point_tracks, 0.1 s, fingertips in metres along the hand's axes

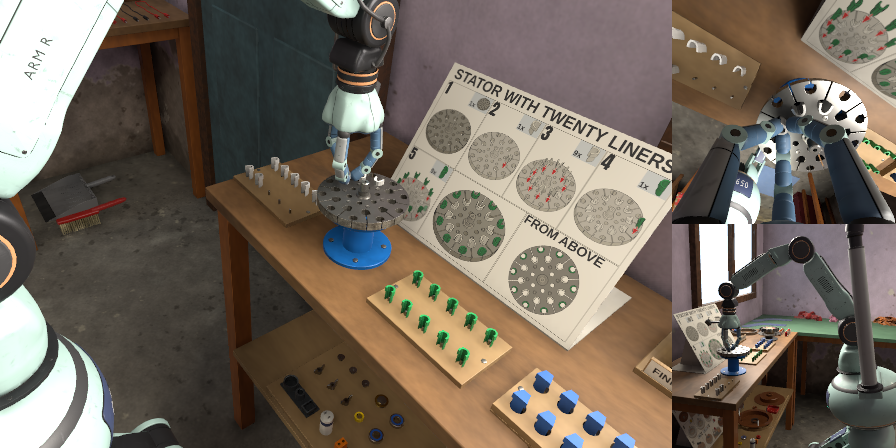R 20 -85 847, -7 80 60, 62 50 -60, 6, tips 0 -10 146, 10 5 146, -11 5 146. Base. Camera 568, 7 -80 -60
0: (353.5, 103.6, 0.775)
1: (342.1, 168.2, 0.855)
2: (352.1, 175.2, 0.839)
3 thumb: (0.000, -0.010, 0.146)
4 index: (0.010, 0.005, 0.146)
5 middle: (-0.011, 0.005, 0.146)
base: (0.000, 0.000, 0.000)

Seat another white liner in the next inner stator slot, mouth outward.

0: (352.9, 105.6, 0.778)
1: (340.4, 168.9, 0.860)
2: (352.9, 177.7, 0.840)
3 thumb: (0.000, -0.015, 0.147)
4 index: (0.013, 0.008, 0.147)
5 middle: (-0.013, 0.007, 0.147)
